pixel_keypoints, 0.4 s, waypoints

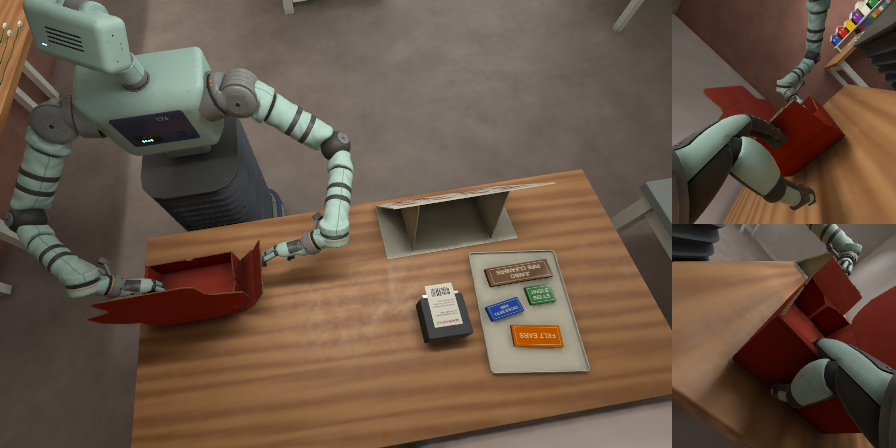R -545 205 1072, 8 44 90, 99 -10 -3, 4, tips 12 34 104, 18 50 104, 3 52 104. L -167 102 1008, -44 50 74, 84 -5 54, 64, tips 13 -1 104, 18 -78 105, 4 -78 105. Base. Camera 1053, -4 -43 -90

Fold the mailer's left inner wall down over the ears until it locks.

R300583507320600506325599506t505528485i499486494m500495498 L415526466420553472387559466t500500500i500500500m500500500 B500500500
